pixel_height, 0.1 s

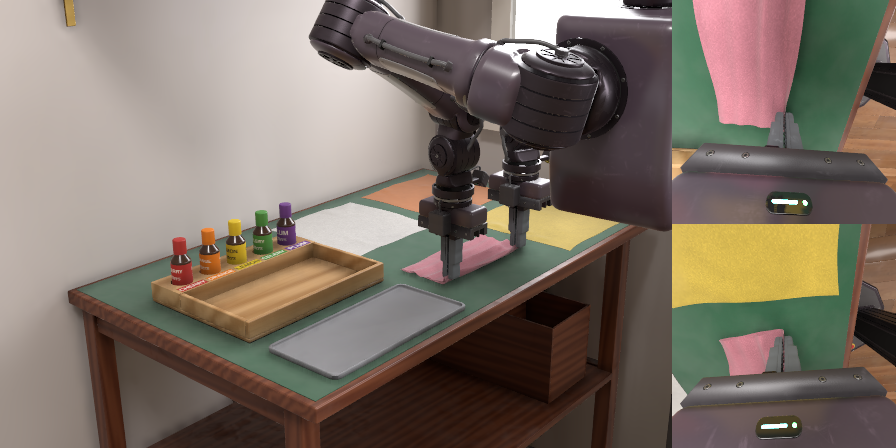R 324 577 1556, 0 100 0, 71 0 -70, 2. L 182 577 1411, 0 100 0, 71 0 -70, 2. Base. Camera 598, -1 33 95, 100 3 0

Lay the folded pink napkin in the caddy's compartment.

R512230035500500500498 L445260035500500500499 B500500500
